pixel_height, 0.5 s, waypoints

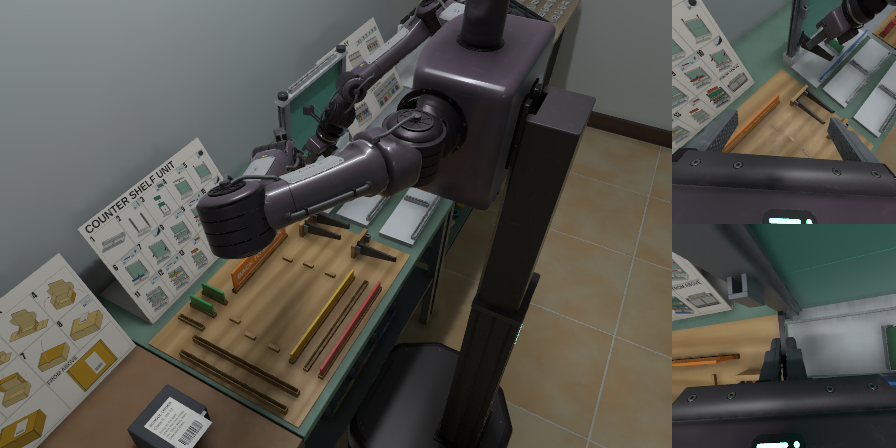R -87 991 1287, -46 88 6, 51 21 83, 6. L -116 832 1004, -10 76 64, 99 0 16, 110. Base. Camera 1137, 0 69 72, 100 0 0

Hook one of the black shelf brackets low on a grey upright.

R303167135501499501494 L286185305 B500500500
